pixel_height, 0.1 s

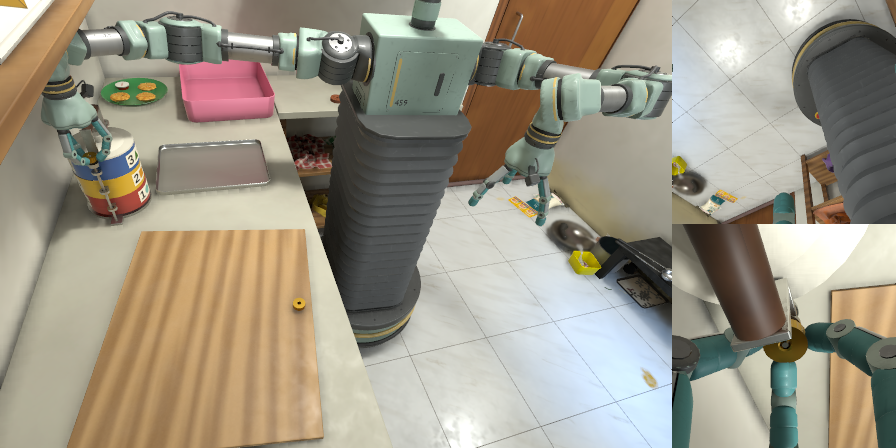R -502 523 701, 0 100 0, 88 0 -48, 21, tips 0 -21 146, 18 12 146, -11 6 143. L 438 495 640, 0 100 0, -98 0 -18, 142, tips 0 82 147, 71 -41 147, -71 -41 147. Base. Camera 732, 7 69 72, 99 -10 0

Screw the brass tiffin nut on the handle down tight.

R085156210500544500485t500511495i486490492m506497497 L506198237 B500500500
